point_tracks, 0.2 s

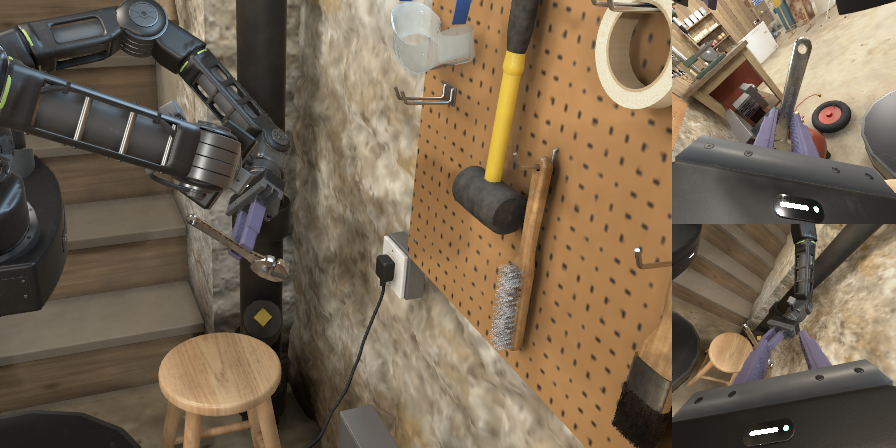R -160 -79 1104, -5 -2 100, 59 -81 2, 48. L -162 39 1292, -13 72 -68, -67 45 59, 22. Camera 1460, 5 -89 -45
0: (217.2, 164.4, 0.985)
1: (211.9, 188.2, 1.104)
2: (239.2, 150.7, 1.105)
10: (254.6, 197.0, 1.373)
11: (233.5, 250.9, 1.304)
12: (247.9, 240.5, 1.279)

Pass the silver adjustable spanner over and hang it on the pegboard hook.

0: (211.4, 175.7, 0.983)
1: (209.9, 189.9, 1.105)
2: (239.7, 154.6, 1.100)
10: (257.8, 193.3, 1.356)
11: (240.8, 237.1, 1.265)
12: (248.2, 230.6, 1.255)
